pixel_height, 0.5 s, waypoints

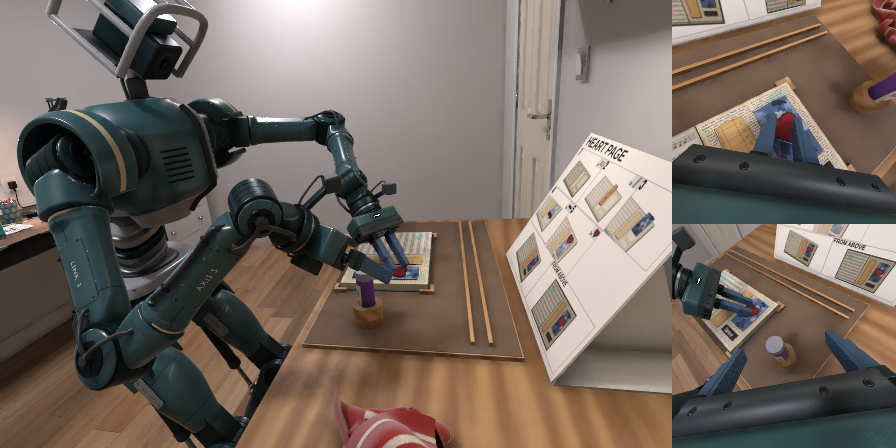R 7 267 586, 61 66 45, 60 0 -80, 110. L 89 354 759, 37 72 -58, -84 0 -54, 22. Base. Camera 399, -4 32 95, 99 11 0

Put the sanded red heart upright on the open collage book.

L397258054500499500500 B500500500
